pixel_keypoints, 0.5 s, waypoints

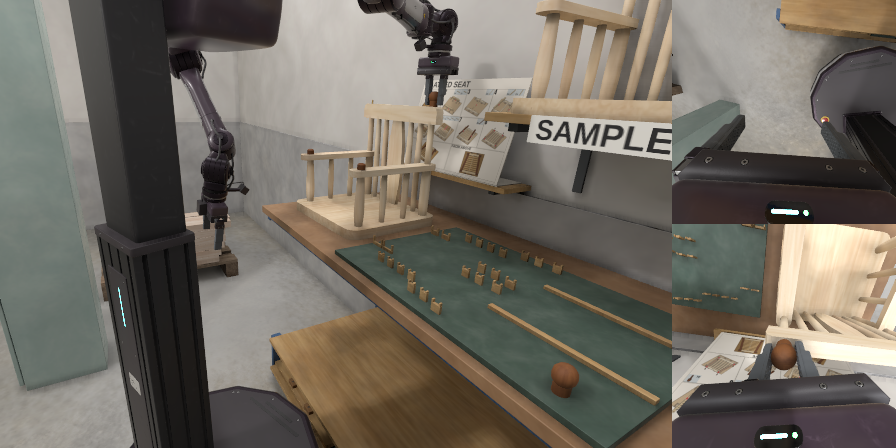R 295 -369 1129, -3 95 32, -68 -25 68, 31. L -371 33 1124, -21 87 45, 51 48 -71, 110. Base. Camera 1162, 3 -95 -32

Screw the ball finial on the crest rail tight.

R601251500607316503586315498 L379461500382532500370499500 B500500500
